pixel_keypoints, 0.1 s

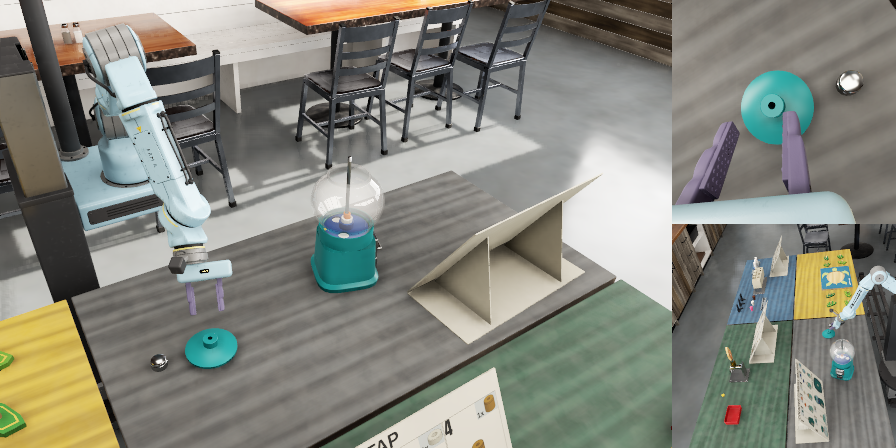R -276 167 1095, 14 99 -9, -97 12 -21, 42. Base. Camera 879, 3 -81 -58

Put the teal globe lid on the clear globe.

R353537500 B500500500
